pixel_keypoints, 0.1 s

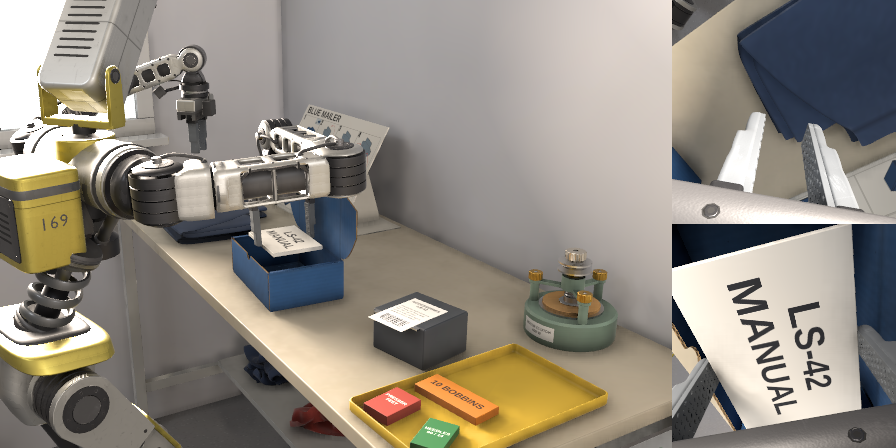R -106 25 1573, 6 98 18, 91 -13 40, 104. L -331 -187 1848, 2 95 31, 25 -30 92, 30. Base. Camera 612, 0 -95 -31

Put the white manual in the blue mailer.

R444443504422535505473522503 L359309500
